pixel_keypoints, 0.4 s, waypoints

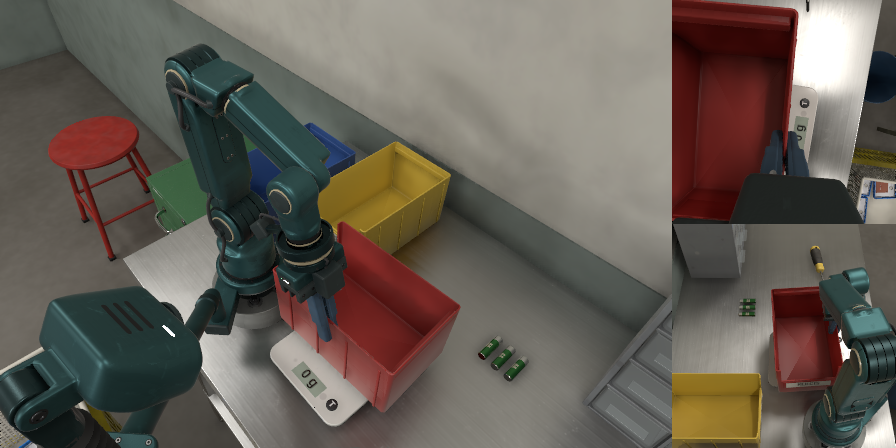R -11 147 658, 16 79 60, -71 51 -48, 3. Camera 715, -1 -70 -72

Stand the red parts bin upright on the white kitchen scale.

R473572518495657513485669517
